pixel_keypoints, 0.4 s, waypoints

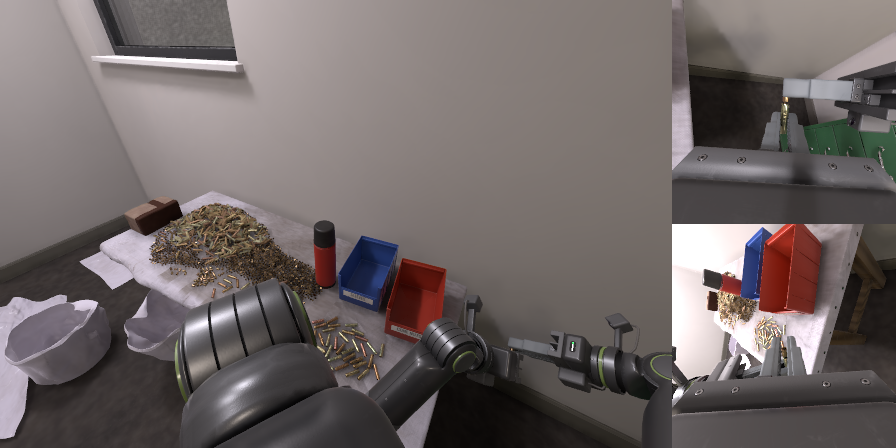R 377 253 550, -53 12 84, 69 64 34, 7. L 347 284 537, 78 41 48, 55 -7 -83, 9. Camera 761, 0 -82 -57

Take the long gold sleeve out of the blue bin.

R757710499676678501681686497 L638692500675710507664704493
